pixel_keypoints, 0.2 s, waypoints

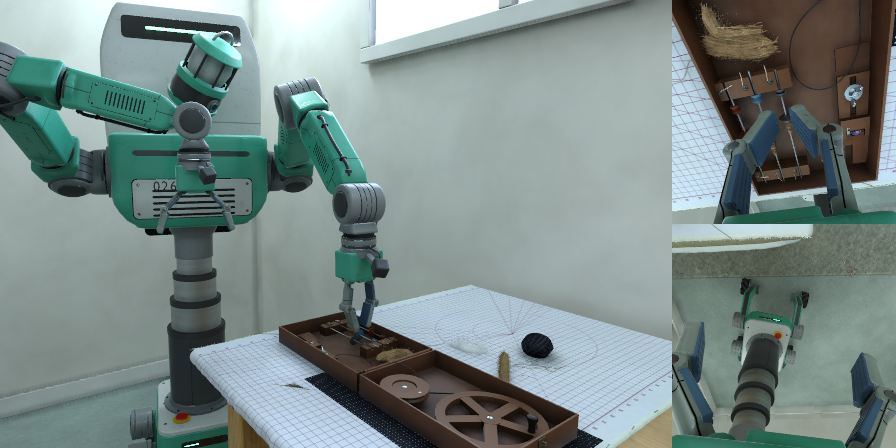R -281 15 948, -1 99 15, -93 4 -35, 116. L 43 179 858, 1 99 13, -81 8 -57, 14. Camera 359, 1 -99 -14

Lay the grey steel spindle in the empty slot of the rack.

R359421500 L518536511502637497533626523
